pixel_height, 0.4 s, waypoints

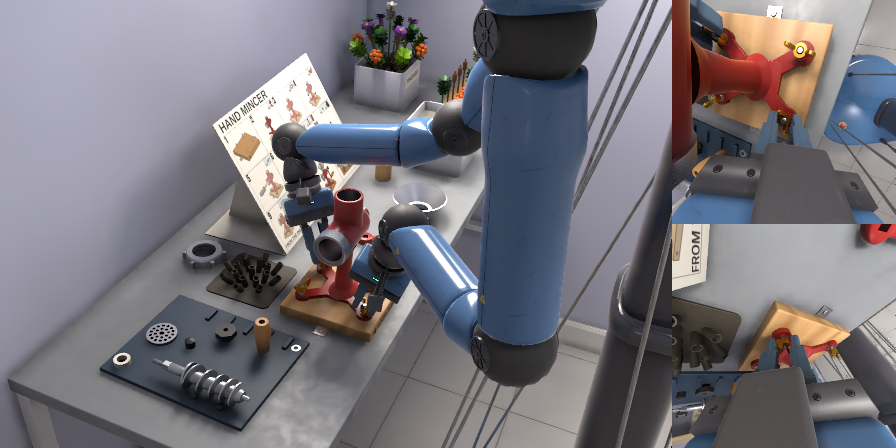R -14 847 1164, 27 89 -38, 94 -16 29, 20. L 66 846 1020, -22 93 30, 87 32 -37, 20. Base. Camera 901, 1 55 83, 100 -1 0

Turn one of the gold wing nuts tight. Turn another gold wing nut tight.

R322245075490466515499 L366298064502492497499 B500500500
